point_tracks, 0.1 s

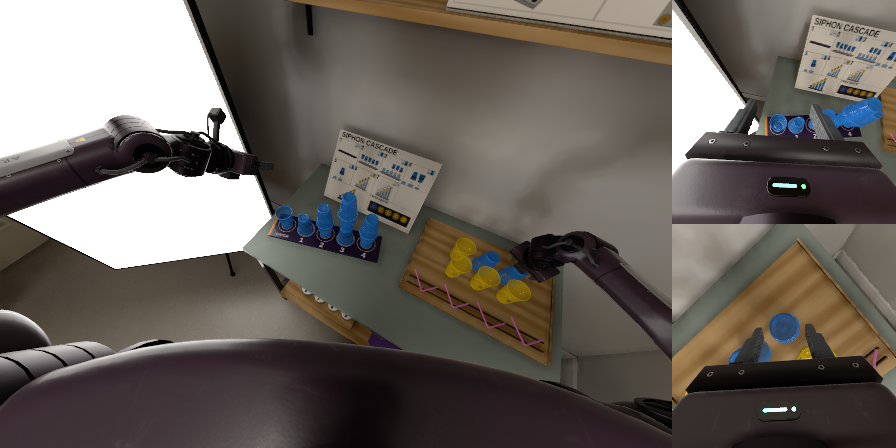R 617 144 734, 42 36 83, 38 76 -52, 60. L -221 -171 621, 29 -19 94, 92 32 -22, 77. Base. Camera 1564, 0 -56 -83
0: (534.9, 258.6, 0.635)
1: (513.5, 256.6, 0.755)
2: (533.5, 277.7, 0.713)
10: (222.7, 157.8, 0.509)
11: (270.5, 165.8, 0.611)
12: (240.9, 156.8, 0.632)
base: (0.000, 0.000, 0.000)

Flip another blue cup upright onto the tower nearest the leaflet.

0: (532.4, 259.7, 0.646)
1: (512.0, 257.3, 0.767)
2: (531.6, 278.1, 0.725)
10: (222.8, 157.8, 0.509)
11: (270.6, 165.8, 0.611)
12: (241.0, 156.8, 0.632)
